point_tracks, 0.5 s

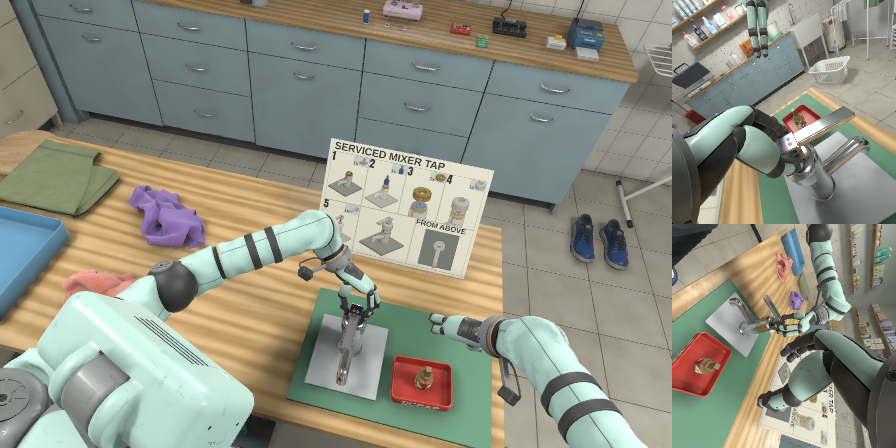R 217 205 838, 15 35 92, -87 -39 29, 60, tips 13 3 104, 18 75 105, 3 76 105. L 44 185 969, -5 86 50, -97 -16 18, 25, tips 13 -18 105, 18 -55 106, 4 -56 105. Base. Camera 1001, 6 -67 -74
0: (461.9, 326.7, 0.727)
1: (476.0, 346.7, 0.826)
2: (434.1, 326.2, 0.849)
3: (0.013, 0.003, 0.104)
4: (0.018, 0.075, 0.105)
5: (0.003, 0.076, 0.105)
10: (360.4, 264.4, 0.909)
11: (345.6, 309.3, 0.973)
12: (366.7, 313.3, 0.965)
13: (0.013, -0.018, 0.105)
14: (0.018, -0.055, 0.106)
15: (0.004, -0.056, 0.105)
base: (0.000, 0.000, 0.000)

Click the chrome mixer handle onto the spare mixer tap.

0: (461.7, 326.7, 0.727)
1: (475.8, 346.7, 0.826)
2: (434.0, 326.3, 0.849)
10: (359.6, 278.2, 0.877)
11: (342.8, 308.9, 0.969)
12: (366.9, 314.6, 0.963)
13: (0.013, -0.020, 0.105)
14: (0.017, -0.055, 0.105)
15: (0.003, -0.057, 0.106)
